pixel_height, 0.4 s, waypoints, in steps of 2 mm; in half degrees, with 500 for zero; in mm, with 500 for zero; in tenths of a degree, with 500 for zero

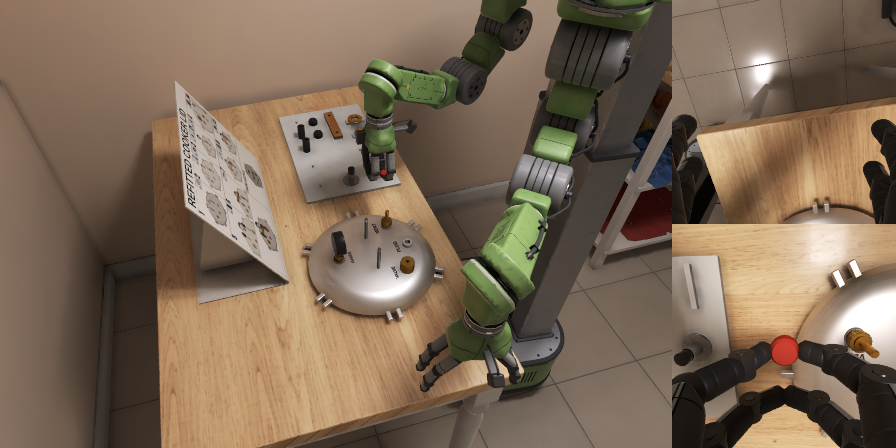R 75 819 966, 0 100 1, 26 1 -96, 16, tips 18 -15 146, 18 17 146, -18 6 142, -18 -6 142. L 195 792 419, 0 100 1, -100 0 -7, 126, tips 18 74 147, 18 -74 147, -18 -74 147, -18 74 147. Base. Camera 1730, -2 72 70, 100 3 0

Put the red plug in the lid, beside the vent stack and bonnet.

R394208448499501500486t500516493i500478491m500489494r500511495 L466370469500502500500 B500500500
